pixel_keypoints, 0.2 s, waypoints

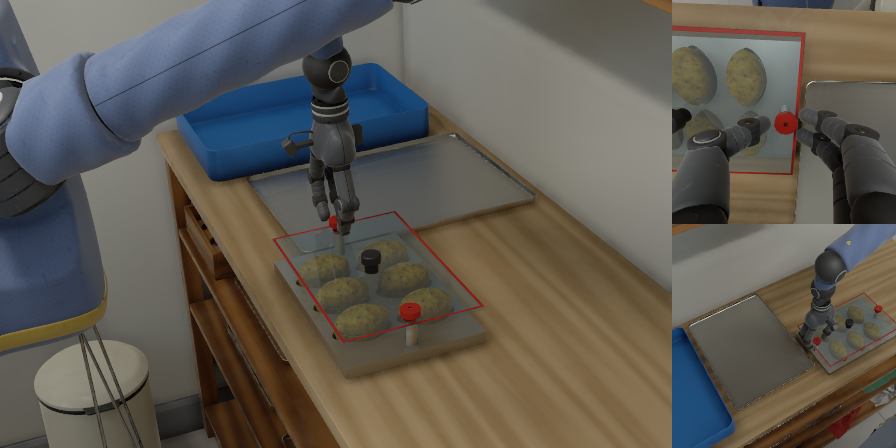R 3 -15 1864, 7 88 48, -33 -43 84, 35, tips 0 -29 177, 15 29 178, -15 28 178. Base. Camera 958, -6 -88 -47

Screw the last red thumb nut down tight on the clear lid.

R496387501511491504492477497t500500500i500500501m500500499 B500500500
